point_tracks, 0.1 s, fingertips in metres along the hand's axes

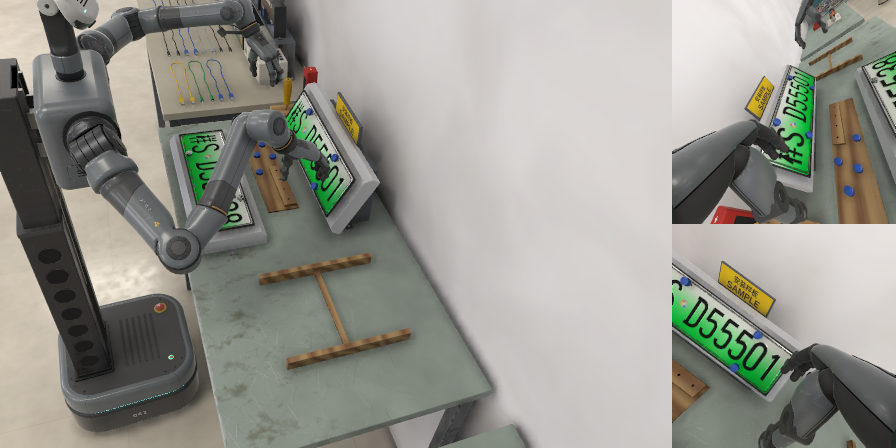R -91 -137 1501, -12 66 75, 92 -21 33, 80, tips 17 -2 124, 28 95 125, 6 95 125, -17 95 121. L -236 -486 1857, -2 71 71, -81 -43 40, 70, tips 17 -4 124, 27 -90 125, 6 -90 124, -13 -40 66. Base. Camera 1209, 9 -72 -69
0: (304.2, 137.2, 1.412)
1: (282.9, 175.2, 1.485)
2: (318.2, 168.4, 1.518)
3 thumb: (0.017, -0.002, 0.124)
4 index: (0.028, 0.095, 0.125)
5 middle: (0.006, 0.095, 0.125)
6 ring: (-0.017, 0.095, 0.121)
10: (261.1, 41.9, 1.772)
11: (253.4, 71.5, 1.875)
12: (273.9, 80.3, 1.838)
13 thumb: (0.017, -0.004, 0.124)
14 index: (0.027, -0.090, 0.125)
15 middle: (0.006, -0.090, 0.124)
16 ring: (-0.013, -0.040, 0.066)
base: (0.000, 0.000, 0.000)

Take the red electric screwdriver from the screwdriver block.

0: (304.1, 137.2, 1.412)
1: (282.9, 175.2, 1.485)
2: (318.1, 168.4, 1.518)
6 ring: (-0.016, 0.095, 0.121)
10: (270.6, 39.2, 1.791)
11: (260.7, 69.5, 1.889)
12: (283.9, 76.5, 1.862)
14 index: (0.028, -0.090, 0.125)
